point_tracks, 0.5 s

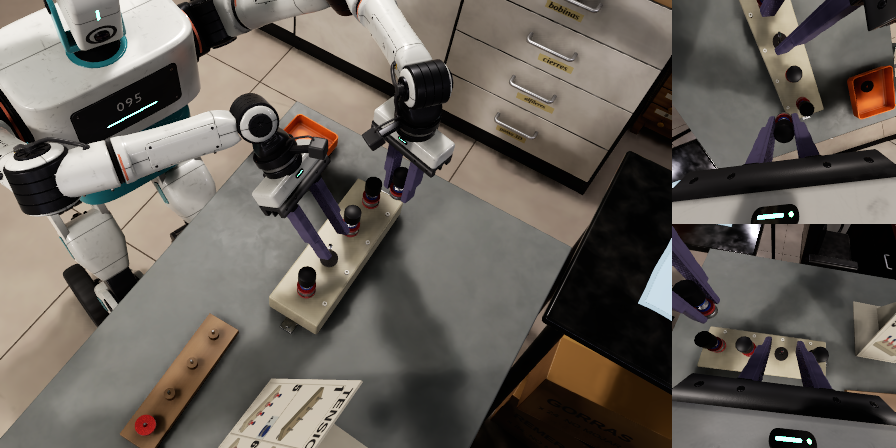R -7 26 1163, 43 70 57, -53 71 -46, 46. L 109 -63 1200, -6 51 86, -70 -63 33, 29. Base. Camera 1135, 6 -51 -86
0: (297.2, 186.4, 1.094)
1: (341.1, 224.7, 1.178)
2: (320.0, 253.2, 1.148)
10: (409.2, 143.6, 1.097)
11: (388.0, 177.3, 1.208)
12: (409.0, 195.1, 1.192)
base: (0.000, 0.000, 0.000)

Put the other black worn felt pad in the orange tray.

0: (296.5, 205.0, 1.142)
1: (338.7, 240.6, 1.226)
2: (318.3, 268.3, 1.196)
10: (409.2, 143.6, 1.097)
11: (394.2, 182.5, 1.203)
12: (402.7, 189.8, 1.196)
